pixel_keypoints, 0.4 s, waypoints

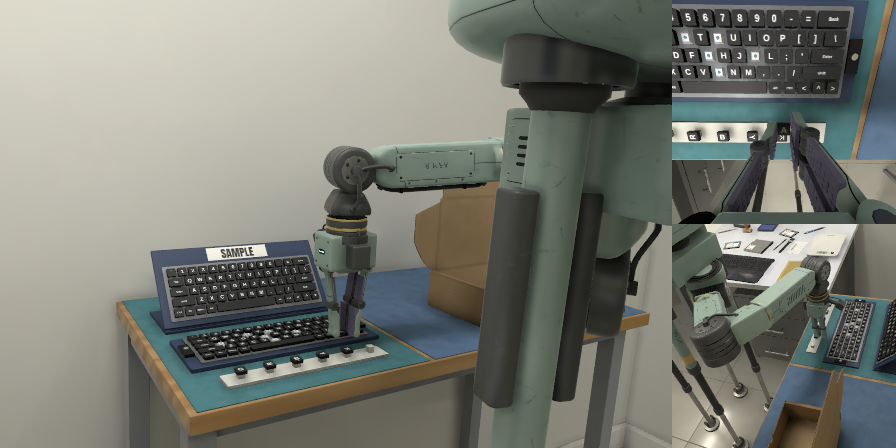R 10 158 897, -4 98 17, 85 -5 52, 15. Camera 352, 5 -98 -17

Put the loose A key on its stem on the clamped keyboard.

R423533489414645491430641488
